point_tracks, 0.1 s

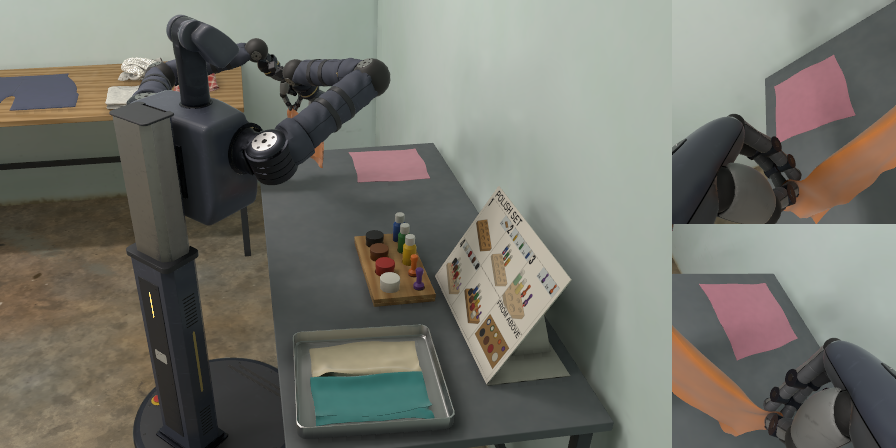R -40 -298 2116, 1 86 50, 77 -33 55, 0, tips 17 33 124, 24 46 124, 6 43 124, -10 43 56, -22 42 51. L -142 -382 2259, 1 86 51, -92 21 -33, 0, tips 16 -41 122, 24 -53 124, 6 -53 124, -10 -43 56, -22 -42 51. Base. Camera 1070, -1 -86 -50
0: (321.0, 87.5, 2.055)
1: (319.2, 126.2, 2.110)
2: (324.4, 124.5, 2.121)
3: (0.017, 0.033, 0.124)
4: (0.024, 0.046, 0.124)
5: (0.006, 0.043, 0.124)
6: (-0.010, 0.043, 0.056)
7: (-0.022, 0.042, 0.051)
10: (290.0, 70.0, 2.198)
11: (288.7, 106.3, 2.255)
12: (294.4, 105.4, 2.262)
13: (0.016, -0.041, 0.122)
14: (0.024, -0.053, 0.124)
15: (0.006, -0.053, 0.124)
16: (-0.010, -0.043, 0.056)
17: (-0.022, -0.042, 0.051)
base: (0.000, 0.000, 0.000)

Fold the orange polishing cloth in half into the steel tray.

0: (312.7, 85.6, 2.065)
1: (311.2, 124.2, 2.120)
2: (316.3, 122.5, 2.131)
3: (0.017, 0.051, 0.117)
4: (0.021, 0.038, 0.121)
5: (0.005, 0.038, 0.120)
7: (-0.022, 0.041, 0.051)
10: (281.9, 68.3, 2.208)
11: (280.8, 104.5, 2.265)
12: (286.6, 103.6, 2.272)
13: (0.017, -0.055, 0.117)
14: (0.021, -0.046, 0.121)
15: (0.006, -0.046, 0.121)
16: (-0.011, -0.042, 0.056)
17: (-0.021, -0.042, 0.052)
